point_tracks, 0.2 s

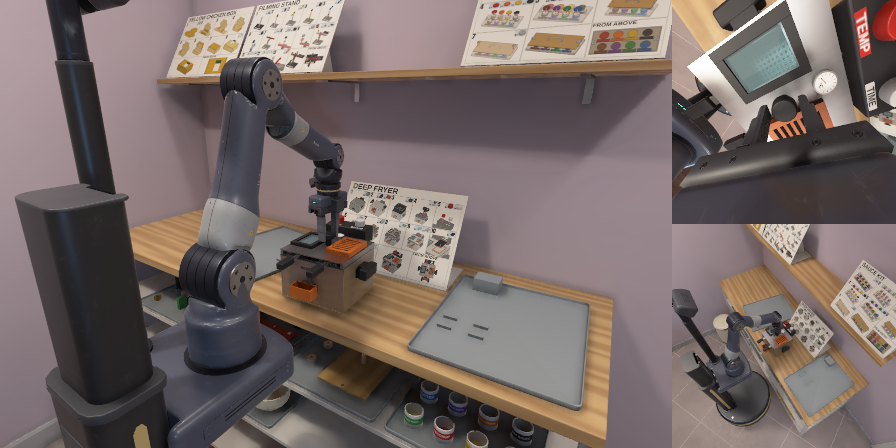R -21 31 1123, 0 95 31, 67 -23 71, 42. Base. Camera 563, 0 -95 -31
0: (327.4, 192.7, 1.085)
1: (319.9, 236.6, 1.101)
2: (334.7, 231.2, 1.145)
base: (0.000, 0.000, 0.000)

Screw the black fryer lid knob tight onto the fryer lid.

0: (327.2, 192.6, 1.086)
1: (324.3, 237.4, 1.095)
2: (330.3, 230.2, 1.152)
